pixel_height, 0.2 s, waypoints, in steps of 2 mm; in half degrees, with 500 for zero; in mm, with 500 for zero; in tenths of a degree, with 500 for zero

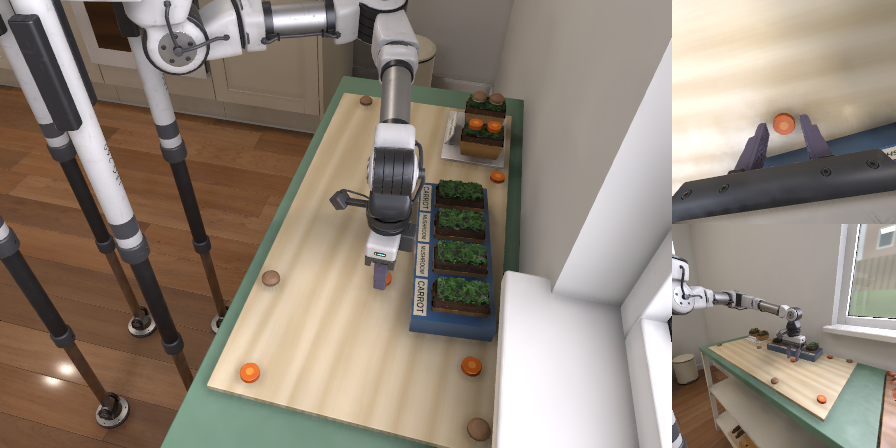R 80 709 584, 0 100 0, 25 0 97, 42. Base. Camera 1545, 0 71 70, 100 0 0

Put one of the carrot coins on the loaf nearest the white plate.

R382274414499500500493 B500499500
